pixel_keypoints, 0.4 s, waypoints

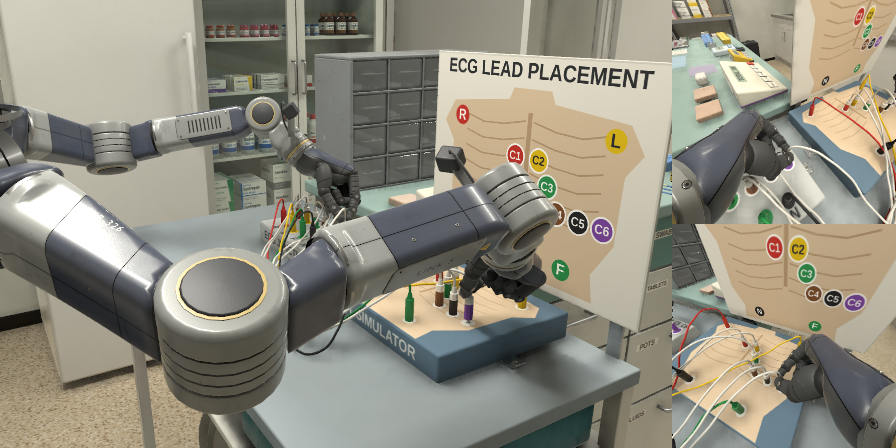R 177 84 806, -35 64 69, 79 -19 58, 0, tips 15 39 124, 17 54 125, 6 43 70, -10 40 62, -21 40 56. L 14 -15 1111, 16 95 -27, -96 9 -26, 0, tips 16 -40 124, 16 -55 124, 6 -44 71, -10 -40 63, -21 -39 57. Base. Camera 422, -1 -95 -31

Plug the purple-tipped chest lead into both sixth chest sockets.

R685511501t501510497i501491497m500500495r500500495l500500497 L496398501500490500514488502t501487496i502512496m500500496r500500497l500500497 B500500500
